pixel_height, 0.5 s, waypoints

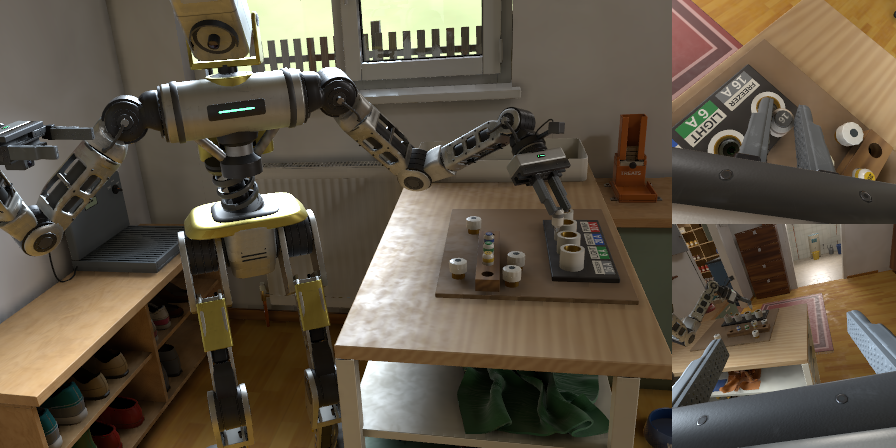R -460 211 1018, 99 7 -11, -11 1 -99, 110. L 404 457 1182, 22 68 -70, -95 -1 -31, 21. Base. Camera 599, -3 36 93, 100 9 0

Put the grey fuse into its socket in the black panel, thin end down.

R068142388 L573219123500500499490 B500500500
